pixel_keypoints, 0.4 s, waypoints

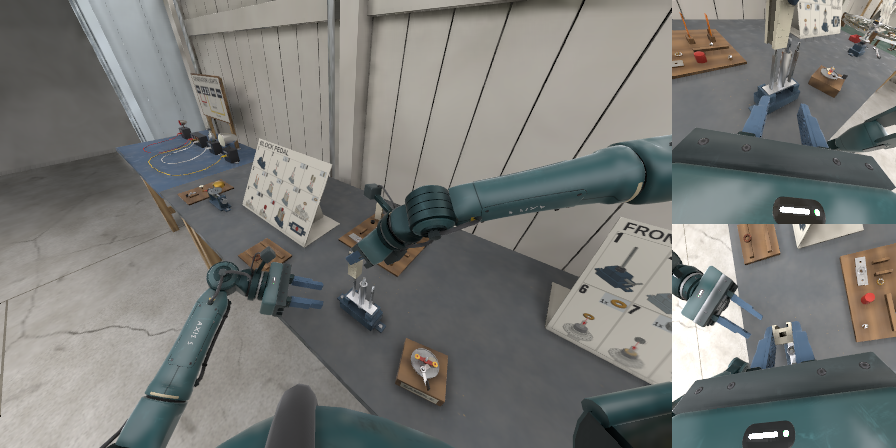R 45 68 493, -44 42 80, 66 -45 60, 23. L -44 167 530, 94 24 24, 4 62 -78, 40. Base. Camera 548, 0 -80 -60

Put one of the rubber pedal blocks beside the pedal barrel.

R553521514516554526522546498 L430590501 B500500500
